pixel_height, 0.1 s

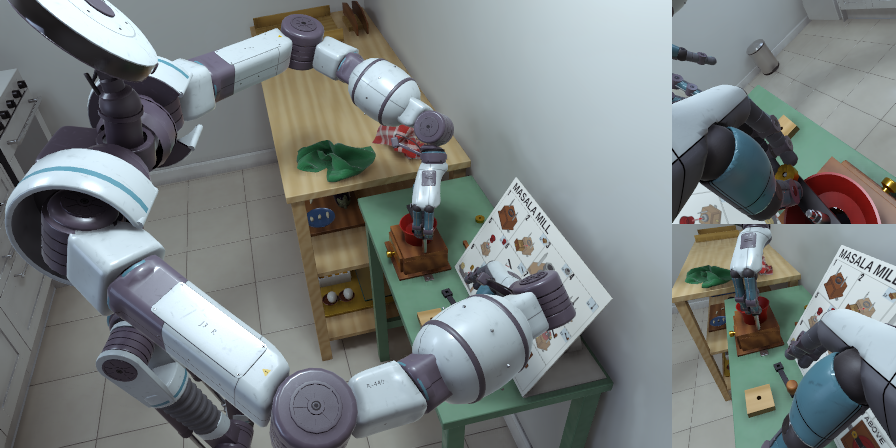R 178 919 827, -53 82 20, 36 0 93, 119, tips 21 -14 152, 30 130 154, 6 130 154. L 124 961 1132, 1 100 0, 16 0 99, 16, tips 25 -39 153, 34 -76 154, 9 -75 154. Base. Camera 1111, -7 63 77, 99 11 0

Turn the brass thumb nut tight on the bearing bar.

R467303192500500500500t500500500i500500500m500500500 L423227150501550501485t497474491i498512496m500511495 B500500500
